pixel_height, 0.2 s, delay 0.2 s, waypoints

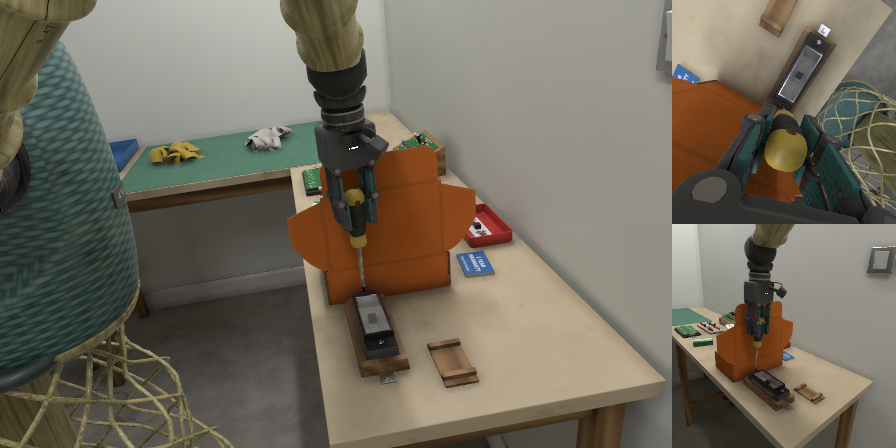R -11 339 768, 1 100 6, -94 3 -35, 31. Camera 549, -5 42 91, 99 12 0

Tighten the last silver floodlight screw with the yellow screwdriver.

R351213206501585506491
